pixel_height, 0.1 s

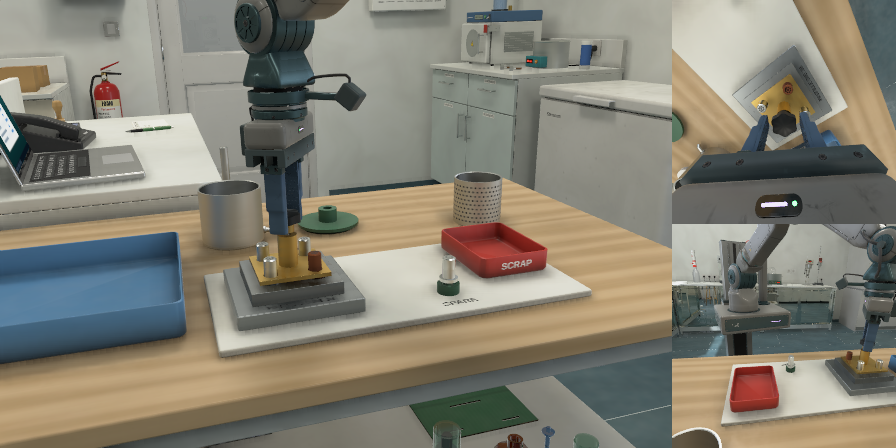R -67 220 702, 0 100 -1, -25 -1 -97, 44. Base. Camera 333, -1 31 95, 100 3 0

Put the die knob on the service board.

R285216113500499500460 B500500500
